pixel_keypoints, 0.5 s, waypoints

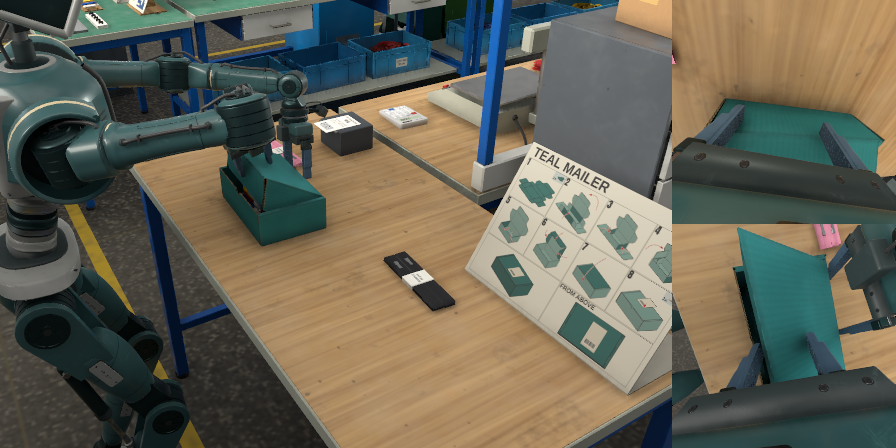R -188 -138 1557, 6 57 82, 86 -44 25, 60. L -96 -139 1680, 3 94 35, 45 30 -84, 105. Base. Camera 849, -1 -85 -53

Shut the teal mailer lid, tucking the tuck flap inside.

R402379504402438508429414503 L458345500471424500452408500 B500500500
